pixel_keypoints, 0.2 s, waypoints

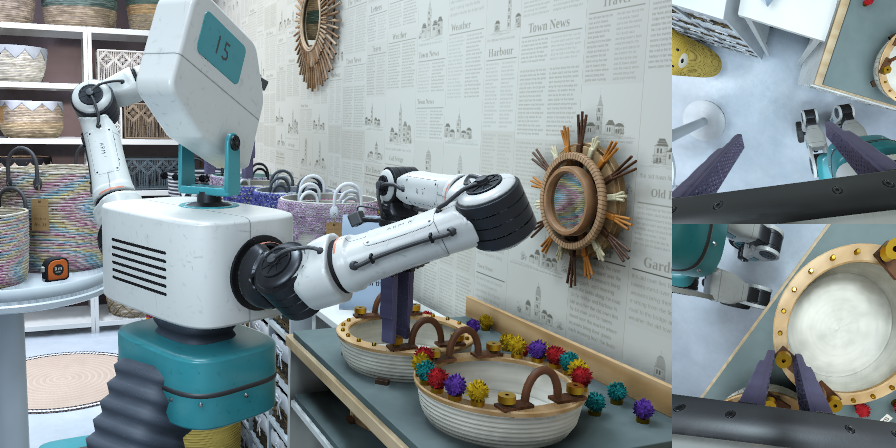R 104 190 1270, -2 99 14, 64 -10 76, 30. L -240 -118 1625, -2 99 14, 70 11 -70, 128. Base. Camera 1274, 2 -99 -14

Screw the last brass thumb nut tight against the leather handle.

R561560500554667497563656503 B500500500
